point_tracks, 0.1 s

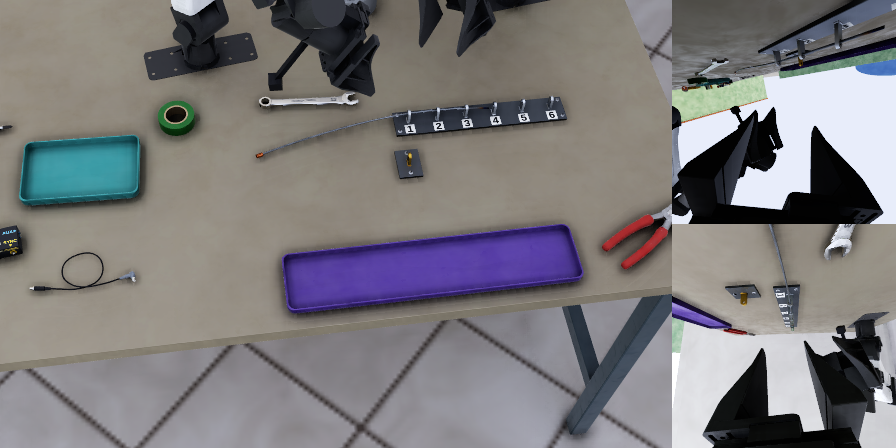R 46 -231 1472, 78 30 54, -16 -75 65, 50. L 178 -300 1537, -55 79 -27, 74 31 -59, 75. Camera 1244, 1 -54 -84
0: (303.7, 49.1, 1.407)
1: (367.7, 93.7, 1.450)
2: (359.8, 65.4, 1.495)
10: (477.4, -7.8, 1.570)
11: (464.6, 49.6, 1.509)
12: (418.6, 38.5, 1.566)

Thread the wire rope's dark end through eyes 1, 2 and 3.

0: (301.3, 47.9, 1.409)
1: (364.5, 92.5, 1.454)
2: (356.3, 63.7, 1.498)
10: (477.5, -7.8, 1.570)
11: (464.6, 49.6, 1.509)
12: (418.7, 38.6, 1.566)
